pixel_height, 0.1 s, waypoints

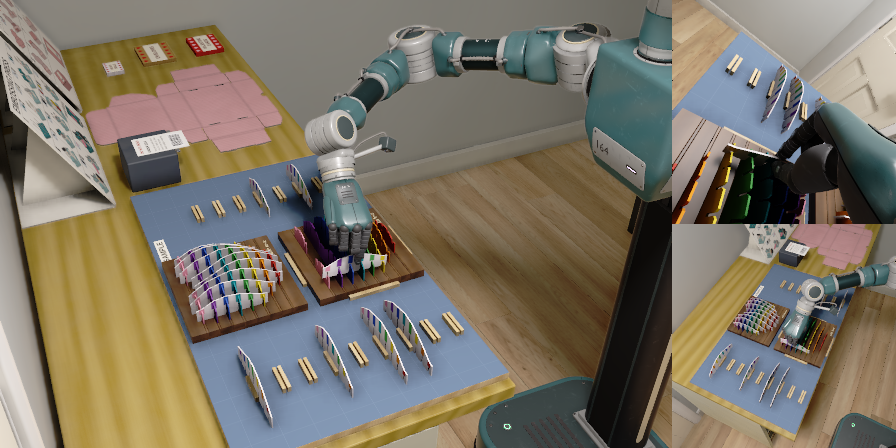R 31 869 1096, 0 99 -10, 28 -10 -95, 0, tips 15 41 124, 17 52 125, 6 45 63, -10 43 56, -22 42 51. Camera 947, 0 59 81, 100 1 0

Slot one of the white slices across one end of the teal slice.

R354256076501500500501t502518492i504482492m500500501r500500500l500500500
